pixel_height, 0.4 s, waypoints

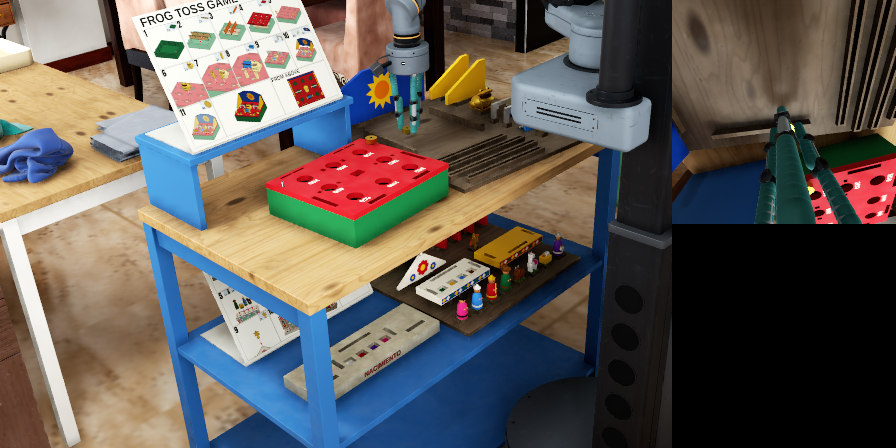R 123 742 1918, 0 100 0, 96 0 -28, 31. Base. Camera 816, -4 46 89, 100 8 0

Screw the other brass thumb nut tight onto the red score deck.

R389113123500471500469 B500500500
